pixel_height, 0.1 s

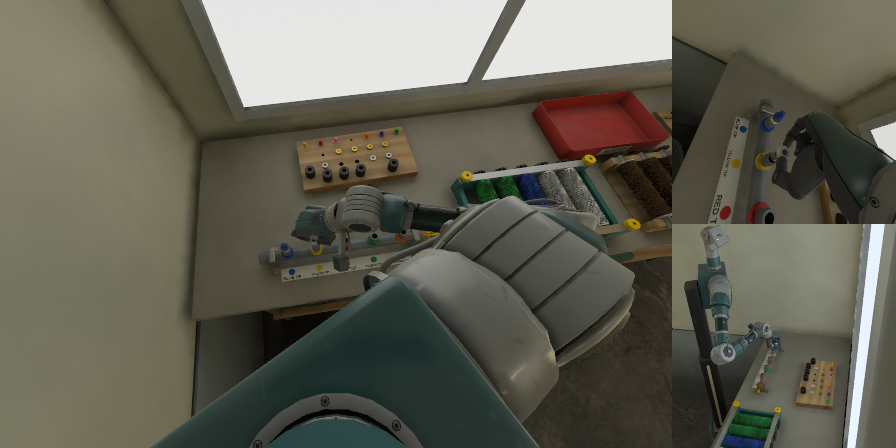R -56 634 236, 0 100 2, -98 0 22, 7, tips 18 31 106, 19 62 108, 7 45 65, -10 42 58, -22 41 52. Base. Head -34 66. Camera 755, 0 91 41, 100 0 0

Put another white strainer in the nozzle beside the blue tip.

R314239119500500501493t500502499i501496498m500500500r500500500l500499501 B500500500
